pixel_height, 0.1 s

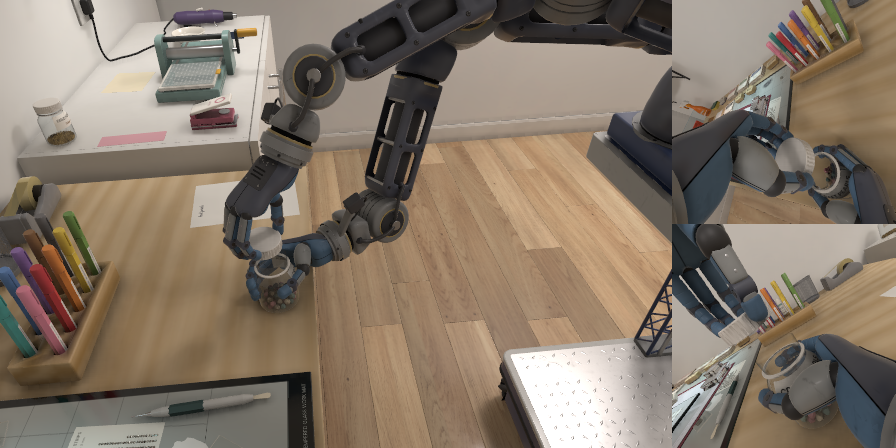R -113 480 469, -34 13 -93, -94 5 35, 31, tips 14 18 103, 19 62 104, 4 60 105, -10 65 102. L -118 399 483, 0 100 1, 72 -1 69, 42, tips 12 -10 105, 19 -63 105, 4 -65 105, -10 -59 102. Camera 527, -2 62 79, 100 4 0

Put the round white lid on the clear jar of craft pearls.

R268288047500500500485t501534488i498477494m500489496r501491498 L267241116500462499485t503455483i498524492m500516495r501506499
